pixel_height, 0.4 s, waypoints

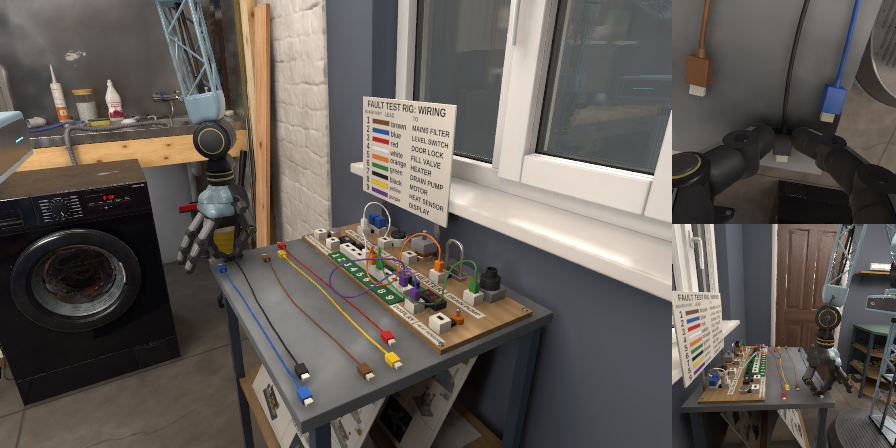R -269 421 911, 1 100 0, -80 0 -60, 12, tips 0 -19 176, 30 112 167, 0 16 178, -30 110 168. Base. Camera 447, -1 36 93, 100 2 0

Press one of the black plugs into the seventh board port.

R231228085501506501488t500503499i500498501m500495498r500496503 B500500500
